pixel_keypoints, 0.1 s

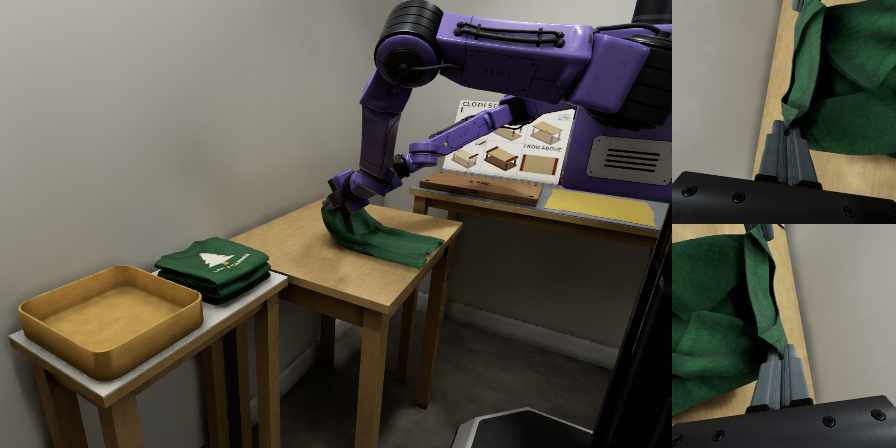R 59 -96 1176, -87 45 18, -47 -88 -2, 4. L -15 -53 1058, -47 23 85, 46 89 2, 4. Base. Camera 1149, 4 -94 -34

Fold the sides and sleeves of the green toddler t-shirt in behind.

R551426512517462512512447512 L509457514489483513484467513 B500500500
